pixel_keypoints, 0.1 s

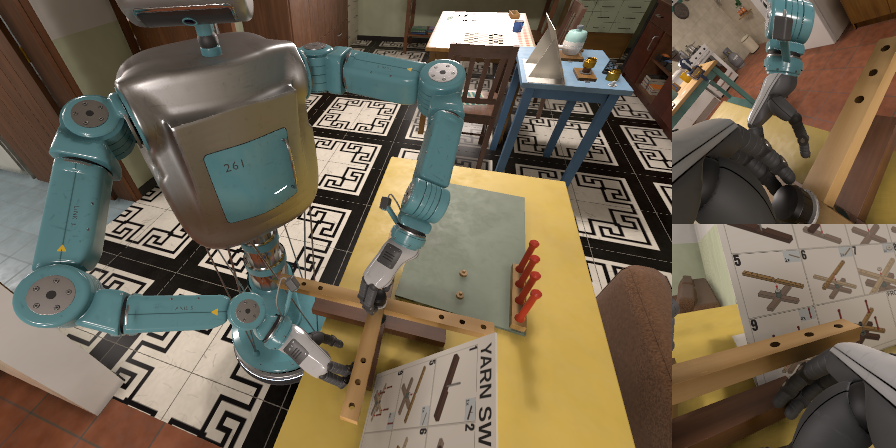R 17 268 657, 65 29 70, 45 60 -67, 39, tips 15 20 124, 21 74 125, 4 74 125. L 88 148 669, 4 72 69, 67 -53 52, 39, tips 15 -20 124, 21 -74 125, 4 -74 125. Base. Camera 678, -4 -72 -69

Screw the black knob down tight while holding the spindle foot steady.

R465694504500675507514716502t500500500i499500500m500500500 L544548499548594495534617503t500494500i500508500m501505500 B500500500
